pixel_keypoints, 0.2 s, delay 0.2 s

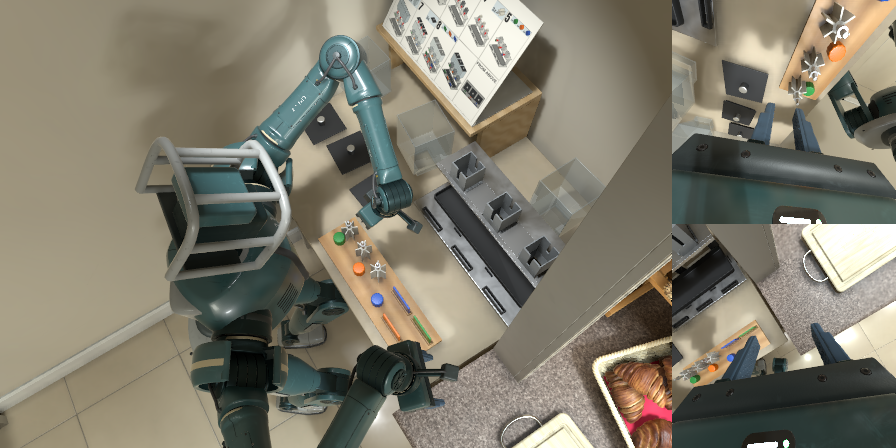R 177 290 1020, 52 30 80, 18 88 -45, 72. L 90 -25 1345, -15 16 98, -77 60 -22, 26. Base. Camera 1392, -11 -42 -90

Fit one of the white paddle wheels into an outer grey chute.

R567724499588694499600770499 L531492529511503527523488526 B500500500
